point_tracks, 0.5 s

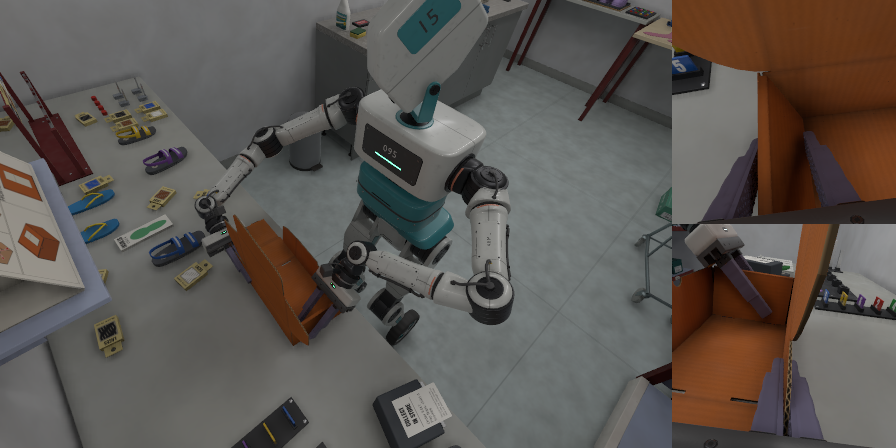R -250 156 983, 57 80 -21, -78 45 -44, 3. L -79 276 910, -56 78 27, -63 -61 47, 46. Base. Camera 1730, 6 -65 -76
0: (228.5, 243.2, 1.008)
1: (252.8, 274.5, 0.988)
2: (245.8, 278.6, 0.978)
10: (330.4, 292.9, 0.877)
11: (298.8, 316.2, 0.926)
12: (313.2, 334.6, 0.895)
base: (0.000, 0.000, 0.000)

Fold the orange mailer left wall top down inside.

0: (228.4, 243.3, 1.009)
1: (252.7, 274.6, 0.990)
2: (246.4, 278.3, 0.981)
10: (331.2, 294.5, 0.875)
11: (304.0, 324.3, 0.911)
12: (308.4, 329.9, 0.902)
